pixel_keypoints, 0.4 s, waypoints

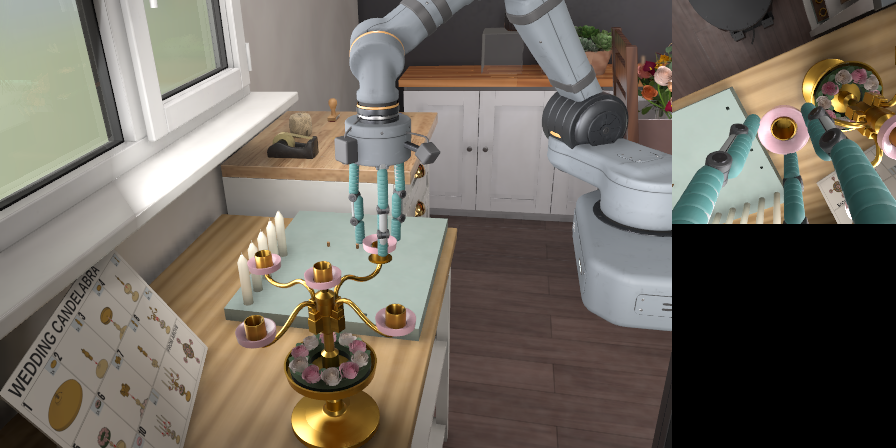R 71 23 1003, 4 91 40, 8 40 -91, 53. Camera 746, -7 -90 -43

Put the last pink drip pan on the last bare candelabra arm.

R541425505540515502546541507
